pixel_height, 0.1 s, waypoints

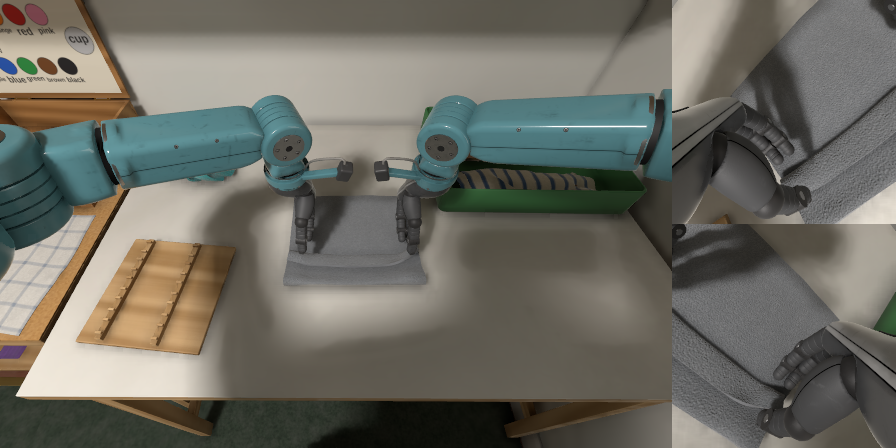R 129 471 336, 0 85 -52, 0 52 85, 35, tips 15 22 125, 21 72 126, 4 72 125. L -57 472 337, -1 85 -52, 0 -52 -85, 37, tips 15 -21 124, 21 -72 125, 4 -73 125. Base. Head 0 52. Camera 520, 0 78 62, 100 0 0

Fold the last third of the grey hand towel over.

R406230054507500500503t500498500i500502500m500502500 L303229054507500500505t500503500i500498500m500498500 B500500500 E500502
